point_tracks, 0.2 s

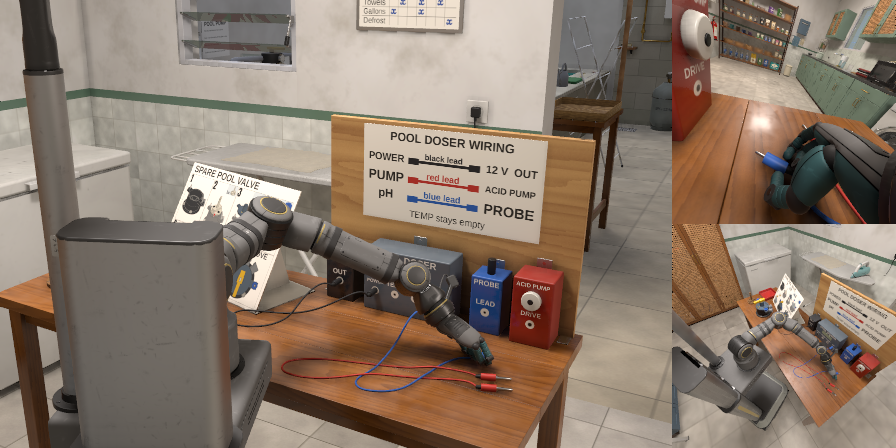R 290 277 1495, 39 78 48, 51 25 -82, 11, tips 15 23 90, 14 56 91, 5 36 62. Base. Camera 725, 0 -95 -31
0: (460.0, 317.2, 1.437)
1: (473.4, 357.0, 1.508)
2: (483.4, 363.2, 1.483)
3: (0.015, 0.023, 0.090)
4: (0.014, 0.056, 0.091)
5: (0.005, 0.036, 0.062)
base: (0.000, 0.000, 0.000)

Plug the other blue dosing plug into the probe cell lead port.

0: (460.1, 317.1, 1.437)
1: (473.4, 356.9, 1.508)
2: (483.5, 363.1, 1.482)
